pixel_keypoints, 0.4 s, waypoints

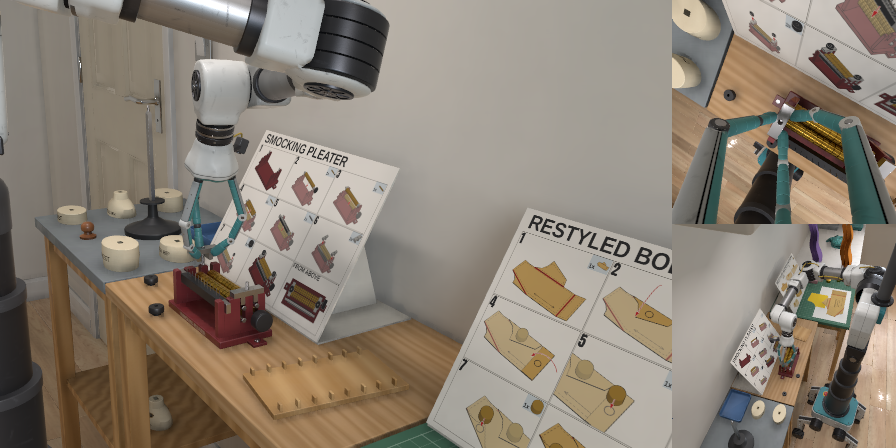R -225 43 1261, -16 87 46, 52 47 -71, 21, tips 0 -17 202, 16 6 199, -15 7 199. Camera 500, 3 -96 -28

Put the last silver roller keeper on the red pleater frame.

R374446501365534497371546505t500517495i492487496m506488496
